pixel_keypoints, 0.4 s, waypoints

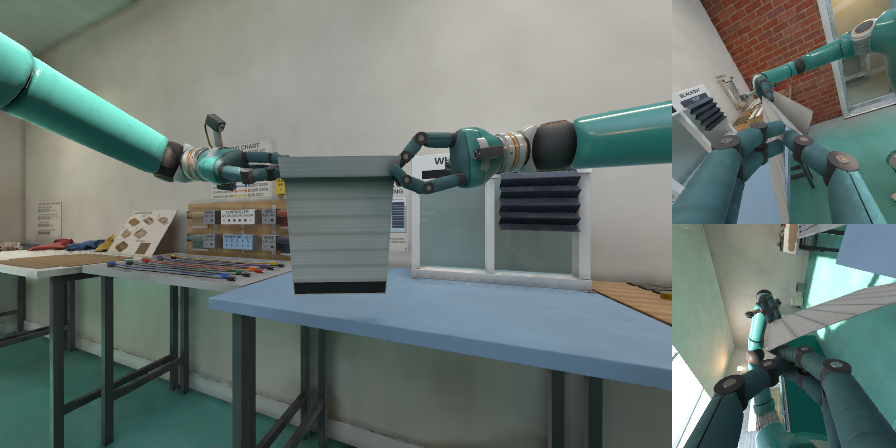R 93 -85 390, -99 13 3, 13 99 8, 0, tips 0 -2 144, 12 3 145, -12 3 145. L -87 -85 414, 95 13 -27, -30 44 -85, 0, tips 0 6 144, 12 -7 145, -12 -6 145. Base. Head 0 0. Camera 983, 0 -100 0

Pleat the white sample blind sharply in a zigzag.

R639401499560408498561427498t500523485i500478486m500483490 L391420499449424490455423494t500471479i500524487m500524487 B500500500
